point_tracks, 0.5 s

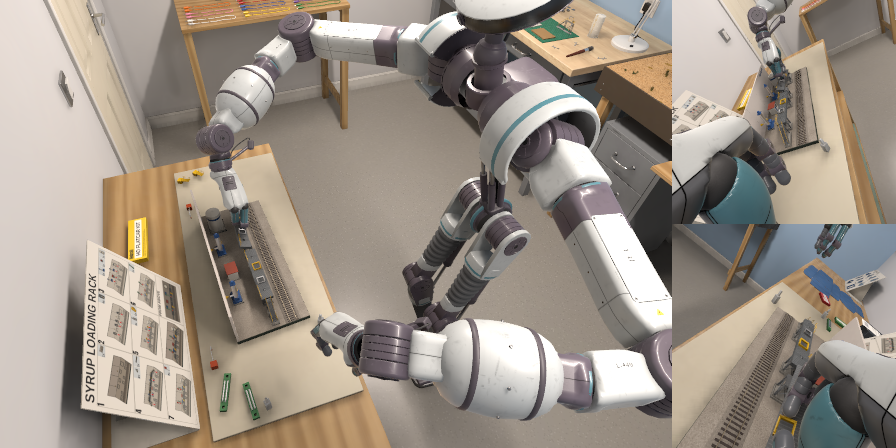R -290 -9 1361, -6 68 73, 36 70 -62, 8, tips 25 37 133, 27 75 135, 8 55 78. L 17 275 939, 1 68 74, 68 53 -50, 51, tips 22 -22 153, 30 -93 155, 6 -94 155. Base. Camera 1958, -1 -68 -74
0: (234.5, 190.9, 1.273)
1: (237.5, 216.9, 1.369)
2: (239.7, 223.4, 1.352)
3: (0.025, 0.037, 0.133)
4: (0.027, 0.075, 0.135)
5: (0.008, 0.055, 0.078)
10: (343.8, 326.0, 0.851)
11: (355.5, 367.4, 0.921)
12: (331.8, 344.1, 0.957)
13: (0.022, -0.022, 0.153)
14: (0.030, -0.093, 0.155)
15: (0.006, -0.094, 0.155)
base: (0.000, 0.000, 0.000)

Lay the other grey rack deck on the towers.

0: (234.0, 189.3, 1.268)
1: (237.4, 216.4, 1.362)
2: (238.9, 221.0, 1.350)
3: (0.025, 0.043, 0.131)
4: (0.028, 0.070, 0.133)
10: (343.9, 326.0, 0.850)
11: (355.5, 367.4, 0.921)
12: (331.8, 344.2, 0.956)
